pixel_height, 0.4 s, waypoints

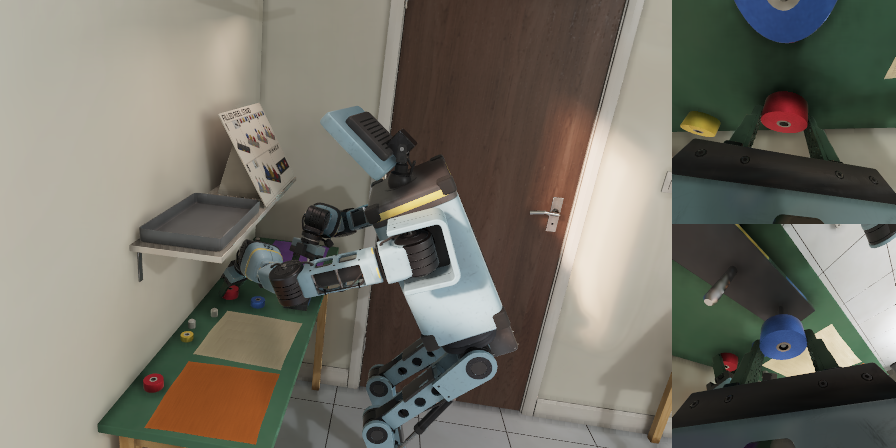R -65 702 1465, -22 94 -26, 77 1 -64, 56. L -298 780 1483, -42 85 33, -61 1 -79, 57. Base. Camera 804, 3 33 95, 100 -9 0

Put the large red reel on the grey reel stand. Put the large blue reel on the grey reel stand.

R297278092500500500495 L229289023500500500495 B500500500
